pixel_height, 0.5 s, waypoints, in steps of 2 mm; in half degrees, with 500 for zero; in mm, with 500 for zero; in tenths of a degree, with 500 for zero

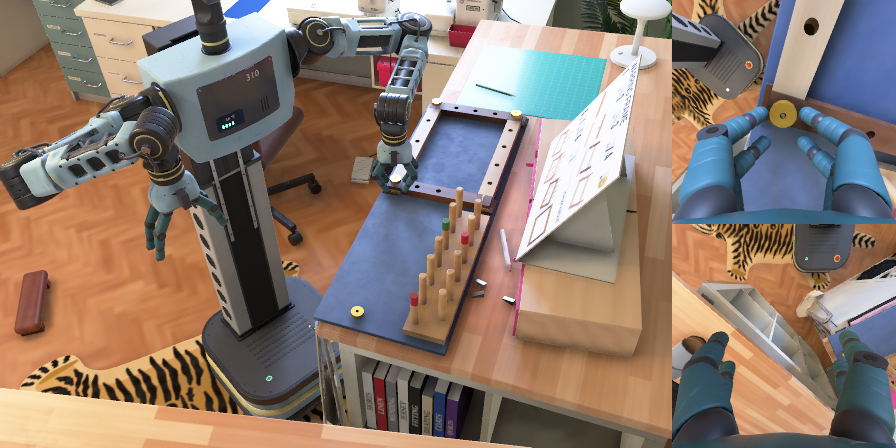R -350 832 887, 0 100 0, 79 0 62, 112, tips 19 -66 131, 19 66 131, -19 66 131, -19 -66 131. L 54 1081 1281, -1 100 1, 99 1 -10, 31, tips 19 23 131, 19 -24 131, -19 -23 131, -19 23 131. Base. Camera 2049, -6 69 73, 100 9 0

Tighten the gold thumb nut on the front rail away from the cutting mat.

R186230609t500500500i500500500m500500500r500500500 L399181484500419500476t500484495i500525491m500523492r500476492 B500500500
